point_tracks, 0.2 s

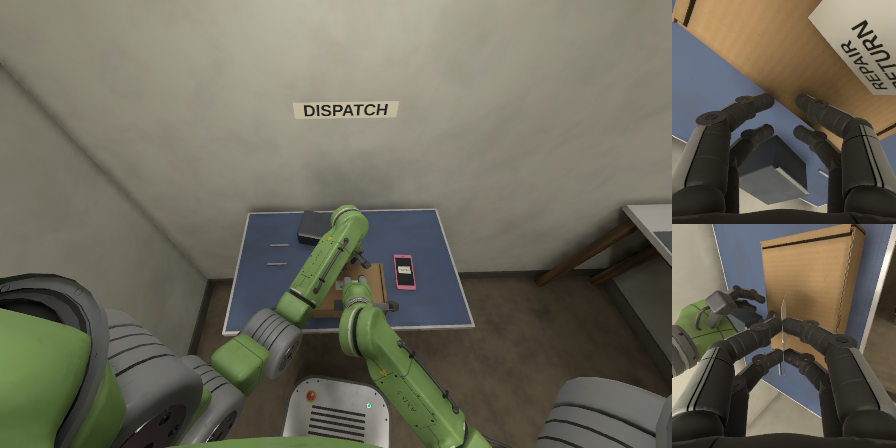R 47 177 701, -1 -4 100, 0 100 4, 0, tips 19 -8 146, 18 5 146, -18 5 146, -18 -7 146. L 30 120 857, -1 47 88, -76 57 -31, 20, tips 19 18 147, 18 -17 147, -18 -18 147, -18 19 146. Base. Camera 1622, 0 -58 -81
0: (356.4, 304.2, 0.581)
1: (352.4, 285.0, 0.701)
2: (352.4, 292.3, 0.702)
3: (0.019, -0.008, 0.146)
4: (0.018, 0.005, 0.146)
5: (-0.018, 0.005, 0.146)
6: (-0.018, -0.007, 0.146)
10: (345.9, 244.8, 0.751)
11: (339.7, 263.1, 0.850)
12: (348.7, 255.7, 0.863)
13: (0.019, 0.018, 0.147)
14: (0.018, -0.017, 0.147)
15: (-0.018, -0.018, 0.147)
16: (-0.018, 0.019, 0.146)
base: (0.000, 0.000, 0.000)

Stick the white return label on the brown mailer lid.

0: (356.3, 304.0, 0.582)
1: (352.4, 284.9, 0.702)
2: (352.4, 292.2, 0.702)
3: (0.019, -0.004, 0.145)
4: (0.018, 0.000, 0.144)
5: (-0.018, -0.001, 0.144)
6: (-0.018, -0.001, 0.144)
10: (345.2, 245.8, 0.753)
11: (338.0, 264.6, 0.851)
12: (348.9, 255.7, 0.866)
13: (0.019, 0.027, 0.148)
14: (0.018, -0.021, 0.147)
15: (-0.018, -0.021, 0.147)
16: (-0.018, 0.021, 0.147)
